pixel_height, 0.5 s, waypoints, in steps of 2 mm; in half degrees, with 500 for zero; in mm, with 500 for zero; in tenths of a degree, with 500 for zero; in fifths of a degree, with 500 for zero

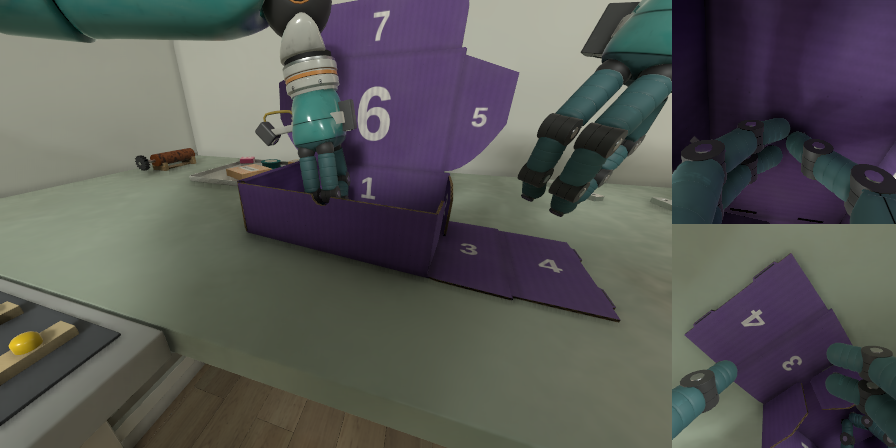R 201 71 216, -20 97 10, -83 -11 -54, 62, tips 0 -42 142, 12 37 139, -12 37 138. L 3 132 313, 18 98 -9, 31 3 95, 0, tips 0 10 146, 12 -4 146, -12 -8 147. Base. Head 13 25. Camera 954, 0 42 91, 100 0 0

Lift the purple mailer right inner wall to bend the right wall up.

R573199438492539499489t500508490i500496492m500496493 L337219407500500500503t500498498i500491501m500500500 B500500500
